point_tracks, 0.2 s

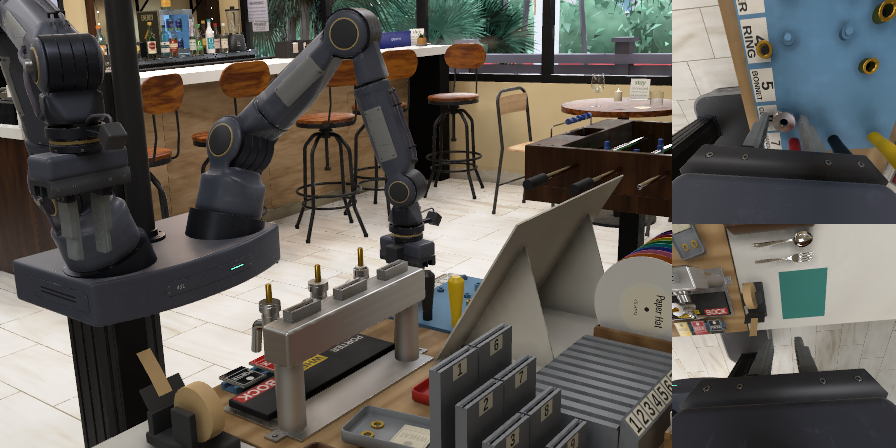R -306 27 1005, 4 97 25, -64 22 -74, 30. L 145 146 1628, 4 97 25, 65 17 -75, 42. Base. Camera 579, -4 -97 -25
0: (77.0, 149.5, 0.975)
1: (105.5, 240.4, 1.024)
2: (71.0, 250.0, 0.987)
10: (405.8, 238.0, 1.598)
11: (418.3, 299.0, 1.604)
12: (396.2, 291.8, 1.651)
base: (0.000, 0.000, 0.000)

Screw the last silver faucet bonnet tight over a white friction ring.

0: (76.9, 149.5, 0.975)
1: (105.4, 240.4, 1.024)
2: (71.0, 250.0, 0.987)
10: (406.1, 238.0, 1.598)
11: (411.4, 296.6, 1.620)
12: (403.4, 294.1, 1.637)
